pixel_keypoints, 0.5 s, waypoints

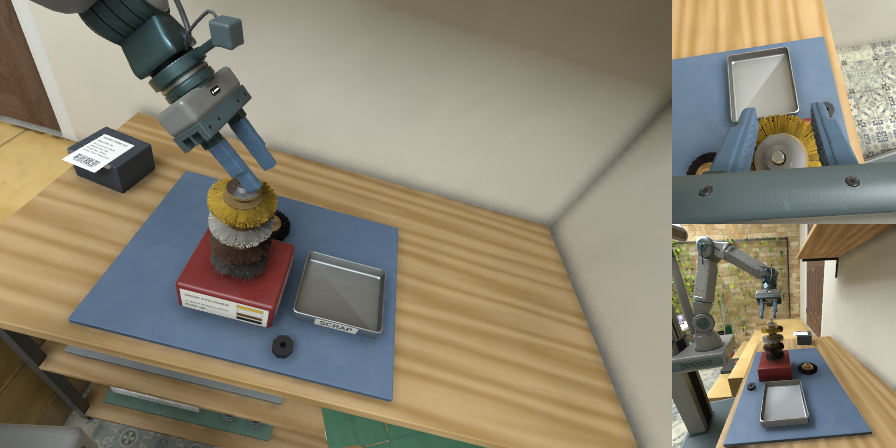R -103 -70 461, 51 71 48, -22 66 -72, 42. Camera 605, 22 -68 -70

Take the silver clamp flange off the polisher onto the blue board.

R336308526414399526397438529
